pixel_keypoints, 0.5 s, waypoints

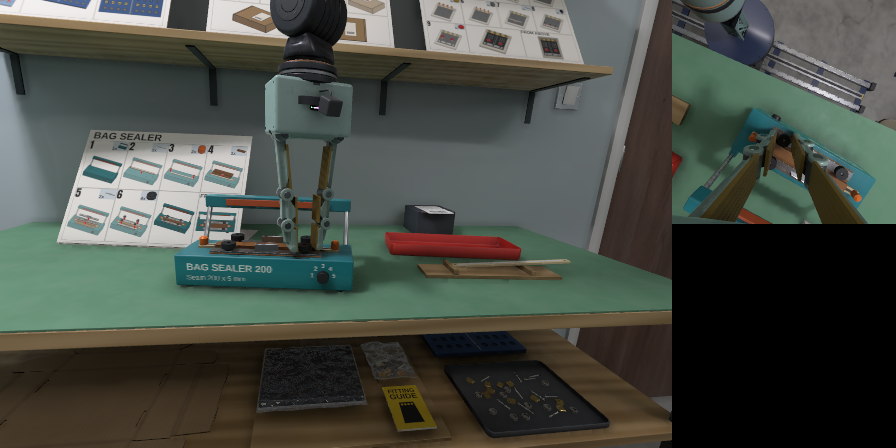R -53 19 536, -4 97 23, -92 5 -39, 31. Base. Camera 237, 4 -97 -23

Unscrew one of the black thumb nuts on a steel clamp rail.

R469409502483517478454513523 B500500500
